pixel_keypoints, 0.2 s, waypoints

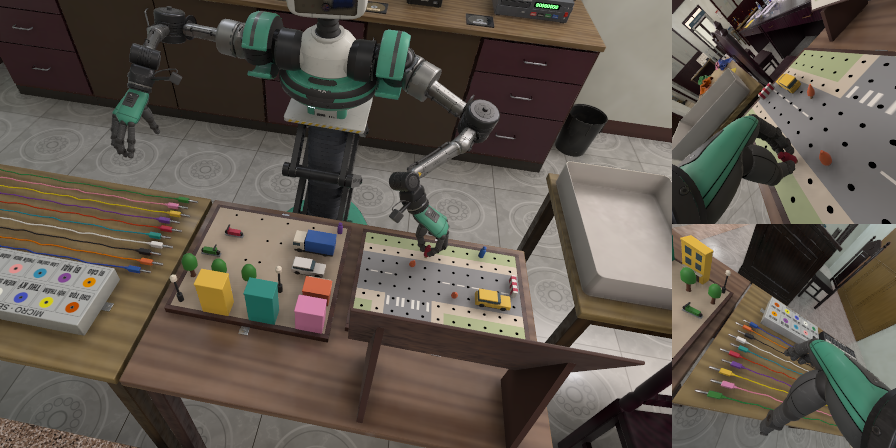R -531 -226 1218, -6 69 72, -37 66 -65, 96, tips 15 -12 123, 21 106 124, 4 106 125, -13 107 122, -28 104 102. L 255 71 1231, -3 69 72, -90 -33 27, 7, tips 15 -35 125, 24 -56 125, 7 -58 125, -10 -43 56, -22 -42 51. Base. Camera 1790, 5 -68 -73

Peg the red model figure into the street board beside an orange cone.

R296319500t500500500i500500500r500500500l500500500 L597494505586537504593541506t504472488i496513494m498515492r500501500l501501501
